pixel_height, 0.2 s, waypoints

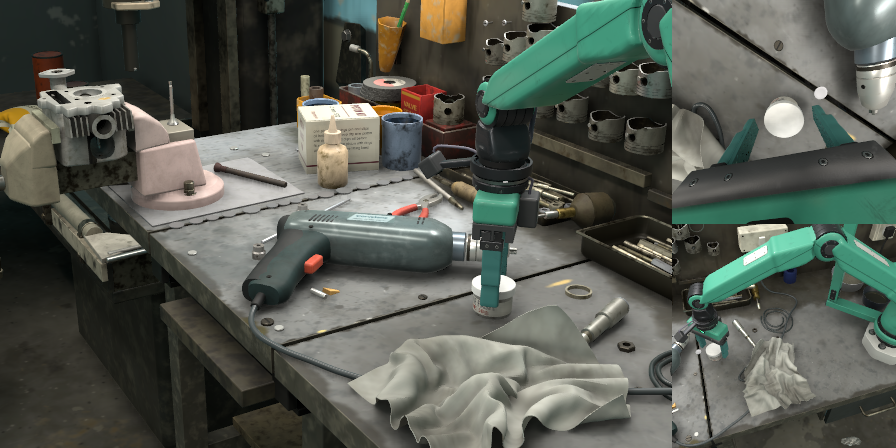R 188 521 1093, 0 100 0, 25 0 97, 76. Camera 561, 0 38 93, 100 0 0

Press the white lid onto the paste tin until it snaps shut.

R494264061500500500500
